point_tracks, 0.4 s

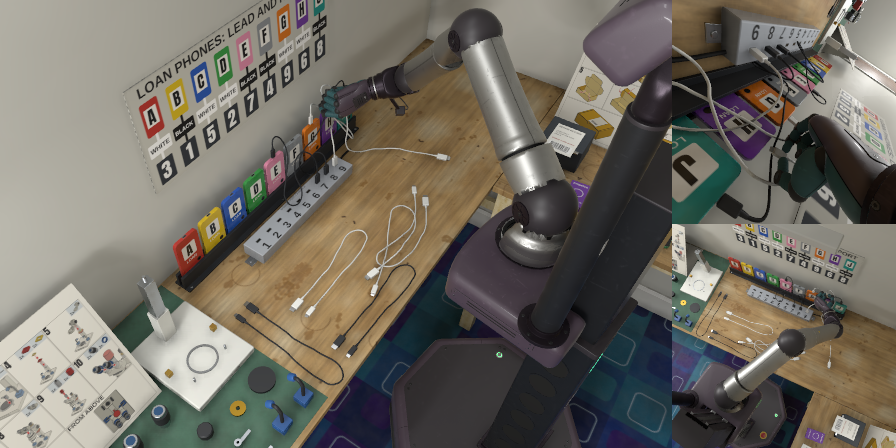R -36 -328 1579, -79 -31 53, -53 78 -34, 2, tips 17 34 107, 18 57 108, 7 45 63, -10 43 56, -22 42 51. Base. Camera 1168, 0 -65 -76
0: (358.5, 106.8, 1.515)
1: (323.4, 94.6, 1.582)
2: (319.0, 100.4, 1.575)
3: (0.017, 0.034, 0.107)
4: (0.018, 0.057, 0.108)
5: (0.007, 0.045, 0.063)
6: (-0.010, 0.043, 0.056)
7: (-0.022, 0.042, 0.051)
base: (0.000, 0.000, 0.000)

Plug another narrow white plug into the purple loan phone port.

0: (357.6, 109.2, 1.520)
1: (322.9, 97.1, 1.588)
2: (318.7, 102.3, 1.581)
3: (0.019, 0.053, 0.095)
4: (0.023, 0.039, 0.096)
5: (0.007, 0.046, 0.063)
7: (-0.021, 0.042, 0.051)
